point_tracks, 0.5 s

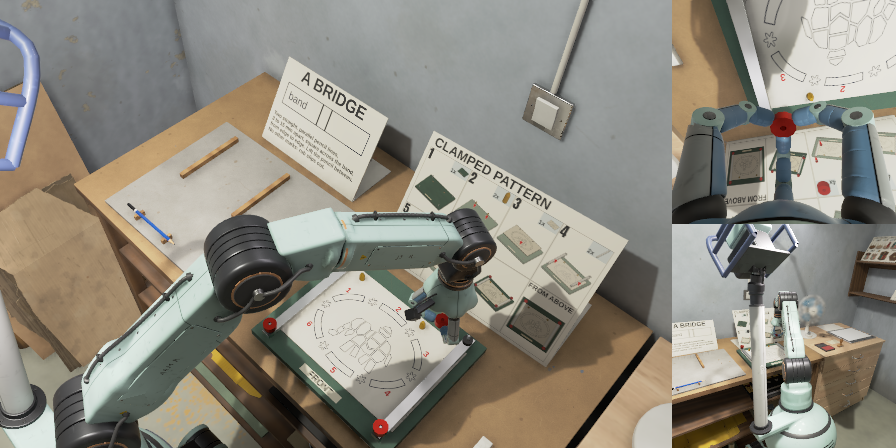R 196 183 1180, -2 63 77, -11 -77 63, 22, tips 0 -21 131, 17 9 132, -16 8 132. Base. Camera 1147, 1 -63 -78
0: (451.2, 285.9, 1.087)
1: (443.1, 331.9, 1.167)
2: (438.2, 312.2, 1.193)
3: (0.000, -0.021, 0.131)
4: (0.017, 0.009, 0.132)
5: (-0.016, 0.008, 0.132)
base: (0.000, 0.000, 0.000)

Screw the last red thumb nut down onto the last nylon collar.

0: (481.3, 286.3, 1.097)
1: (476.0, 325.9, 1.185)
2: (462.6, 318.6, 1.195)
3: (0.000, -0.017, 0.130)
4: (0.010, 0.006, 0.128)
5: (-0.009, 0.005, 0.128)
